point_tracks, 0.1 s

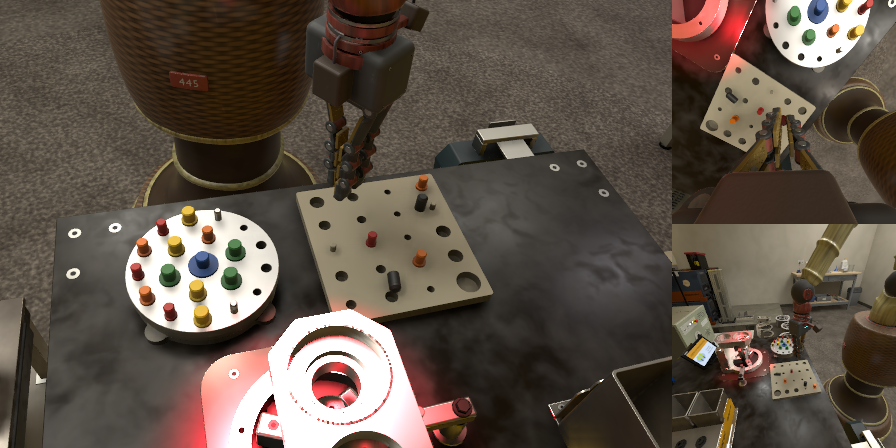R 9 -56 636, -8 65 76, -77 -52 37, 7. Base. Camera 547, 8 -64 -76
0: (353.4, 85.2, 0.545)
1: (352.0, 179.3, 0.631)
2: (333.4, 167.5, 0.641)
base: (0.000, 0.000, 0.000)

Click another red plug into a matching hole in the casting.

0: (330.3, 86.7, 0.540)
1: (329.9, 179.2, 0.628)
2: (314.5, 172.1, 0.634)
